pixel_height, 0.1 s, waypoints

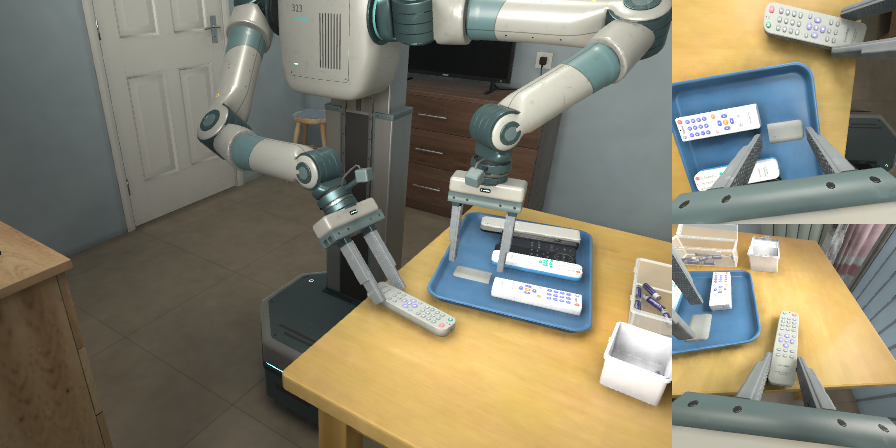R 95 502 756, 49 72 -50, -71 0 -70, 45. L 274 487 843, 0 100 0, -90 0 43, 80. Camera 526, 0 44 90, 100 0 0

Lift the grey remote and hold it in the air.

R387290023501501499490 L476257041499499500500
